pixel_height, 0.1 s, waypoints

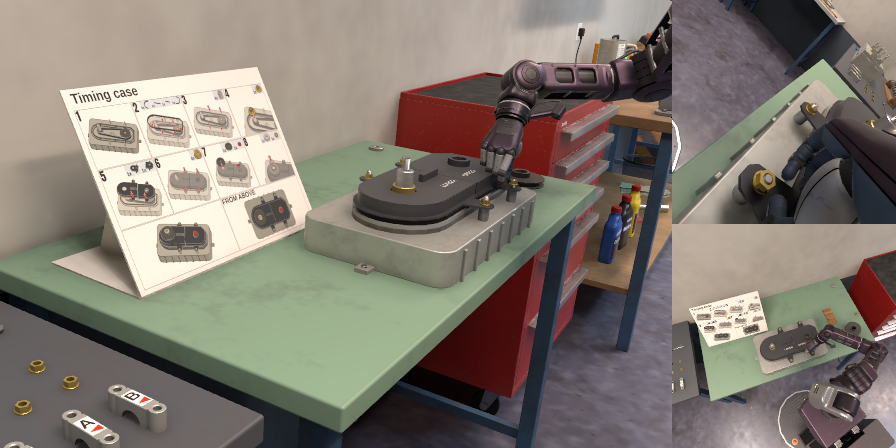R 331 365 1313, -1 100 0, -42 0 -91, 8, tips 14 25 91, 15 54 92, 6 37 59, -9 35 51, -18 34 47. Base. Camera 455, 2 33 94, 100 -7 0

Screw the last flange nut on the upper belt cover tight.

R509185091501500500499t500500500i500500500m499499503r500499502l501499502 B500500500
